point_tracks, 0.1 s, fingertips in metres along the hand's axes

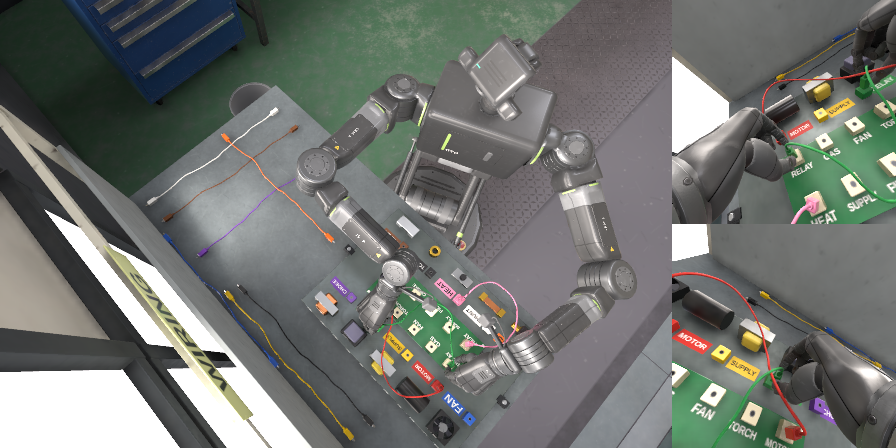R 117 266 1066, 15 45 88, -70 68 -23, 9, tips 16 30 125, 15 64 126, 6 43 74, -10 39 64, -22 40 59. L 301 361 1021, -13 18 98, 75 -63 21, 9, tips 16 -29 124, 15 -64 126, 7 -43 72, -10 -41 64, -22 -40 58. Base. Camera 1169, -1 -33 -94
0: (376.3, 311.2, 0.960)
1: (382.6, 318.7, 1.069)
2: (375.3, 326.7, 1.062)
3 thumb: (0.016, 0.030, 0.125)
4 index: (0.015, 0.064, 0.126)
5 middle: (0.006, 0.043, 0.074)
6 ring: (-0.010, 0.039, 0.064)
7 little: (-0.022, 0.040, 0.059)
10: (475.1, 373.0, 0.904)
11: (456.9, 360.1, 1.024)
12: (449.1, 368.2, 1.018)
13 thumb: (0.016, -0.029, 0.124)
14 index: (0.015, -0.064, 0.126)
15 middle: (0.007, -0.043, 0.072)
16 ring: (-0.010, -0.041, 0.064)
17 little: (-0.022, -0.040, 0.058)
base: (0.000, 0.000, 0.000)

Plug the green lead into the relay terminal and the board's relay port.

0: (377.4, 311.8, 0.958)
1: (382.8, 318.6, 1.068)
2: (375.5, 326.5, 1.061)
4 index: (0.015, 0.063, 0.125)
5 middle: (0.006, 0.044, 0.074)
6 ring: (-0.010, 0.039, 0.065)
7 little: (-0.021, 0.040, 0.059)
10: (473.6, 371.6, 0.904)
11: (456.9, 360.0, 1.024)
12: (449.0, 368.1, 1.018)
13 thumb: (0.016, -0.030, 0.124)
15 middle: (0.007, -0.043, 0.074)
16 ring: (-0.010, -0.040, 0.066)
17 little: (-0.022, -0.040, 0.059)
